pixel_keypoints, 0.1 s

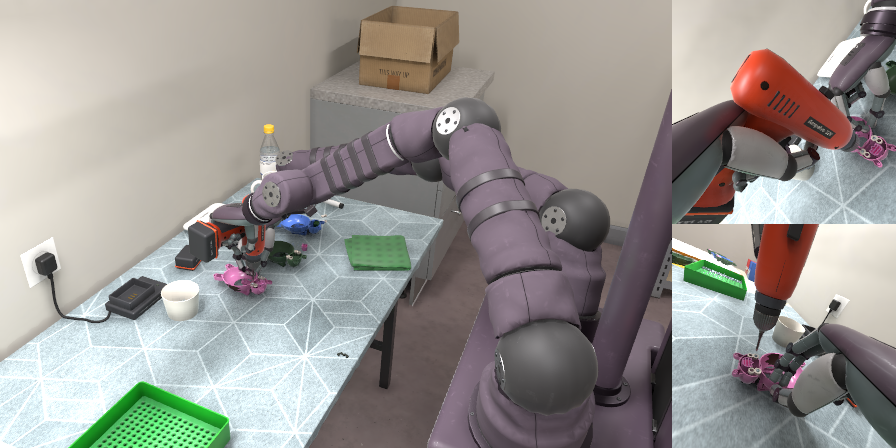R -199 113 1395, -15 98 12, -76 -4 -64, 0, tips 15 35 139, 24 49 140, 7 50 140, -9 36 58, -23 36 52. L -227 66 1224, -30 83 47, 71 52 -47, 0, tips 54 -41 129, 19 -26 116, 5 -25 73, -9 -22 68, -19 -20 77. Camera 1505, 2 -87 -50

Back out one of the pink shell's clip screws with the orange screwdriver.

R424496500t503524491i496488494m499487493r500500500l500500500 L406472499396547500390540500t514494492i500500500m499496497r499497497l501502494
